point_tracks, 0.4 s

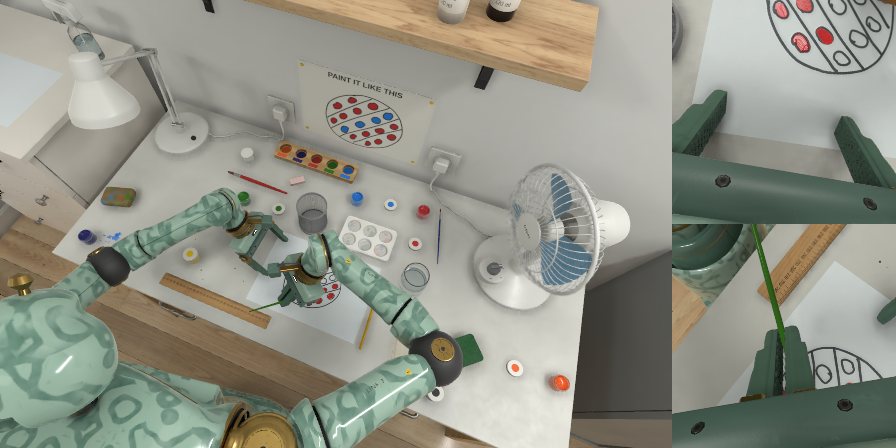R -124 182 903, -49 61 62, -48 -79 39, 5. L -166 82 1005, 49 58 65, -41 81 -42, 96. Base. Camera 1700, 1 -46 -89
0: (305.6, 272.3, 0.828)
1: (285.8, 303.1, 0.898)
2: (281.4, 294.3, 0.907)
10: (243.8, 227.8, 0.928)
11: (262.2, 272.3, 0.981)
12: (283.0, 235.7, 1.030)
base: (0.000, 0.000, 0.000)

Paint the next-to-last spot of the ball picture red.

0: (305.7, 272.2, 0.828)
1: (285.5, 302.2, 0.899)
2: (281.9, 294.9, 0.907)
10: (244.3, 228.5, 0.932)
11: (262.3, 272.8, 0.986)
12: (283.0, 236.4, 1.035)
